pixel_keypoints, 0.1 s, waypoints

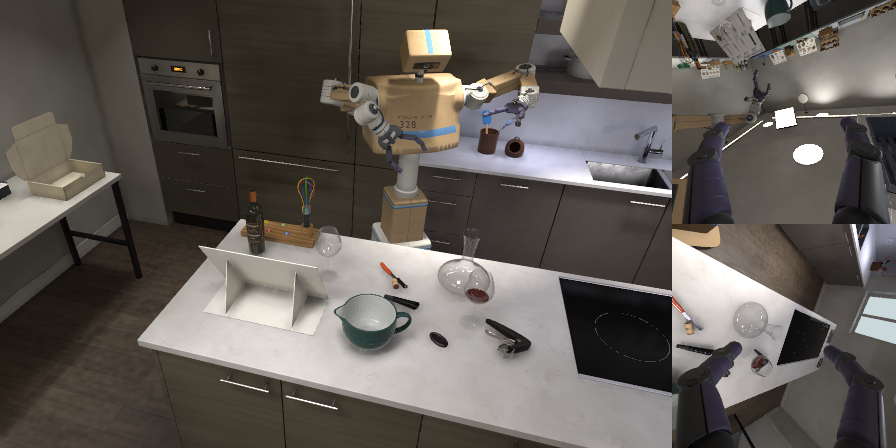R 269 -234 1683, 70 60 38, 71 -64 -30, 97, tips 0 -58 146, 0 55 147. L 671 -434 1887, -68 44 -59, 71 20 -67, 126, tips 0 75 146, 0 -74 147. Base. Camera 1190, 2 -85 -53

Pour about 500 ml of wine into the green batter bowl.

R543371500557415507580377493t500501500i500502500 L678324500 B500501500
